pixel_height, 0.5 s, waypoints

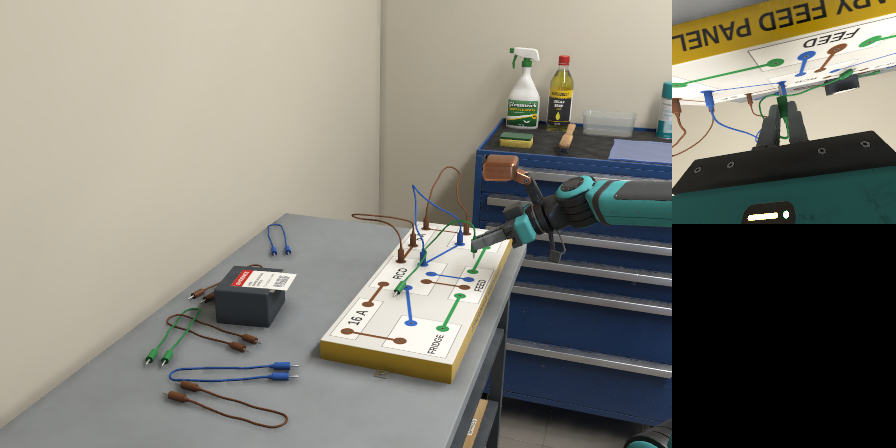R 294 594 1449, -83 49 27, -31 0 -95, 12. Base. Camera 703, 0 35 94, 100 1 0

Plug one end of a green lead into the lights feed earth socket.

R477255077500500500488 B500500500
